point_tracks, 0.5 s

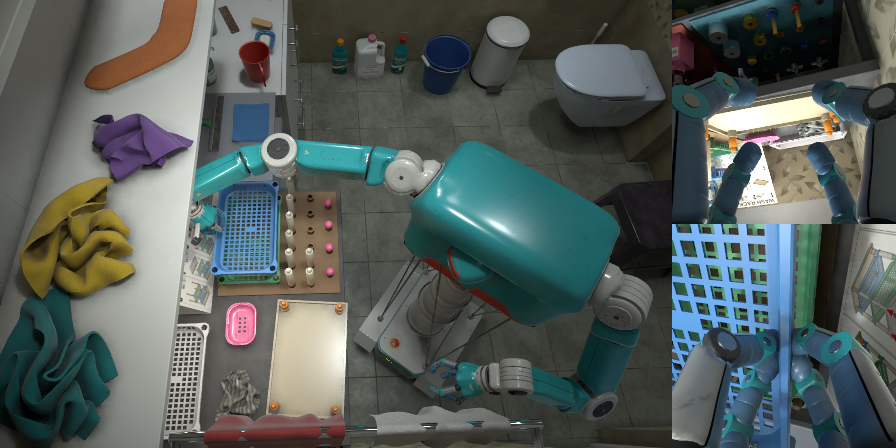R -354 11 1302, 26 40 88, -71 -54 46, 3, tips 0 -9 122, 8 0 123, 0 8 122, -10 0 122. L 269 412 1127, -66 31 69, 39 92 -4, 50, tips 0 32 123, 32 0 123, 0 -32 123, -32 0 123. Base. Camera 1316, 1 -42 -91
0: (195.7, 209.5, 1.197)
1: (219.7, 228.8, 1.296)
2: (215.2, 224.6, 1.307)
3: (0.000, -0.009, 0.122)
4: (0.008, 0.000, 0.123)
5: (0.000, 0.008, 0.122)
6: (-0.010, 0.000, 0.122)
10: (478.9, 378.2, 1.044)
11: (443.5, 393.6, 1.125)
12: (432.8, 368.4, 1.128)
13: (0.000, 0.032, 0.123)
14: (0.032, 0.000, 0.123)
15: (0.000, -0.032, 0.123)
16: (-0.032, 0.000, 0.123)
base: (0.000, 0.000, 0.000)

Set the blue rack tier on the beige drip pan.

0: (185.0, 222.5, 1.128)
1: (210.9, 241.6, 1.229)
2: (207.0, 237.7, 1.238)
3: (0.000, 0.021, 0.097)
4: (-0.032, 0.000, 0.078)
5: (0.000, -0.030, 0.079)
6: (0.030, 0.000, 0.080)
10: (478.9, 378.1, 1.044)
11: (443.5, 393.7, 1.125)
12: (432.8, 368.3, 1.128)
